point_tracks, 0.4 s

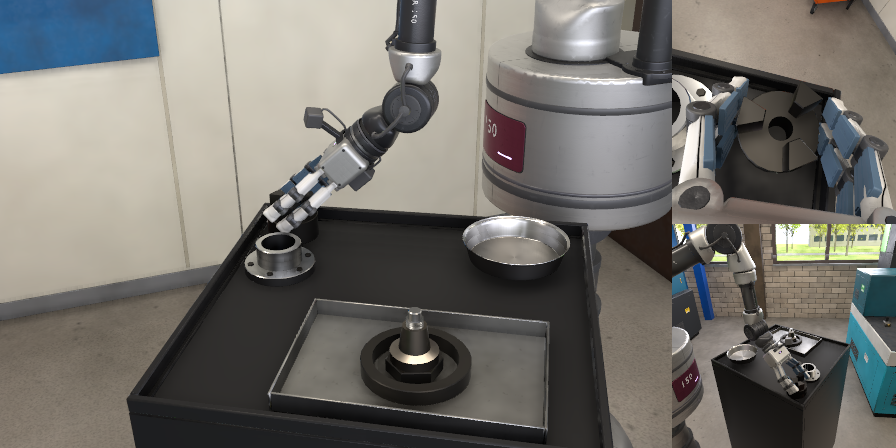R -74 -29 1264, -70 55 45, 20 -45 87, 74. Camera 1587, -4 -89 -45
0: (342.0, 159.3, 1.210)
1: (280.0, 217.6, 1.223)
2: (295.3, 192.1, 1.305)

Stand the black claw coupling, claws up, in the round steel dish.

0: (347.6, 146.5, 1.198)
1: (285.8, 204.4, 1.214)
2: (298.5, 181.8, 1.288)
